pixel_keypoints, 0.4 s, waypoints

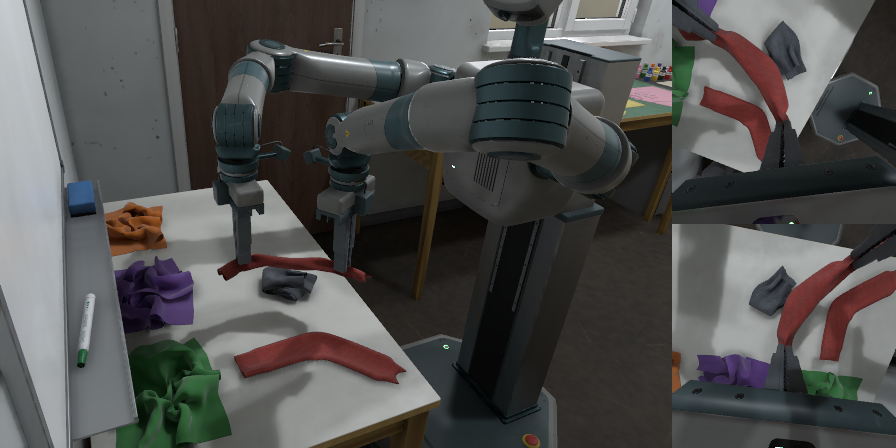R -177 60 993, -5 87 49, 43 46 -77, 3. L 12 75 989, -5 87 49, 51 -40 76, 3. Base. Camera 1469, 5 -87 -49

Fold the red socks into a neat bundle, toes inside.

R407478489408558488412565492 L513489491511569489507576493 B500500500
